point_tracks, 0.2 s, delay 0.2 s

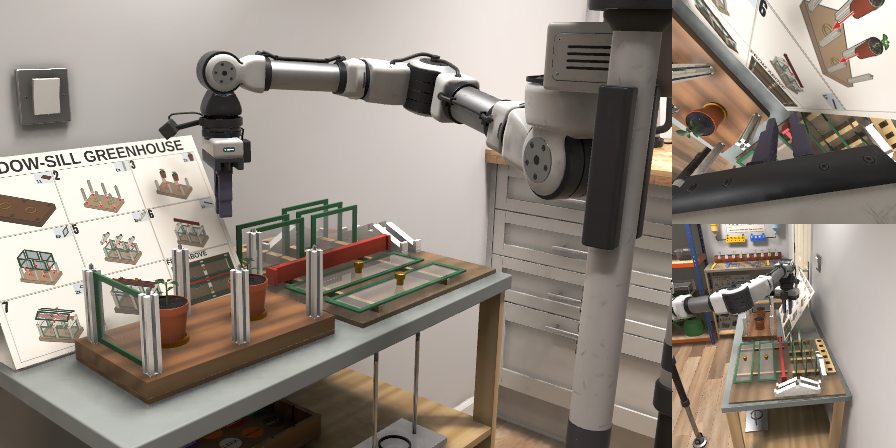R -187 -26 1263, -1 97 25, -34 -23 91, 18. Base. Camera 446, 1 -97 -25
0: (220.7, 135.4, 1.234)
1: (225.1, 209.7, 1.246)
2: (220.5, 204.8, 1.281)
base: (0.000, 0.000, 0.000)

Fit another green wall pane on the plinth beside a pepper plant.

0: (248.1, 136.0, 1.317)
1: (255.1, 205.2, 1.332)
2: (243.8, 201.3, 1.361)
